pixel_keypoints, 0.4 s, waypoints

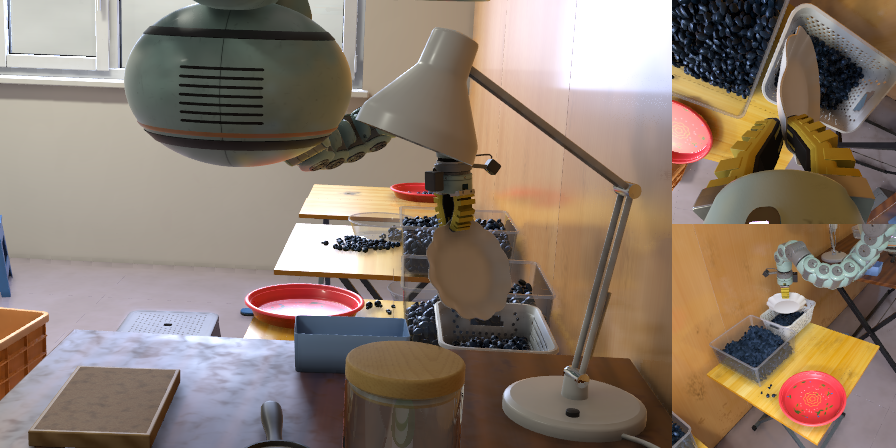R 224 1 1828, 4 98 17, 52 12 -85, 2. Camera 646, 4 -98 -21

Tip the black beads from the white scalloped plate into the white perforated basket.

R615405501614498499619500502
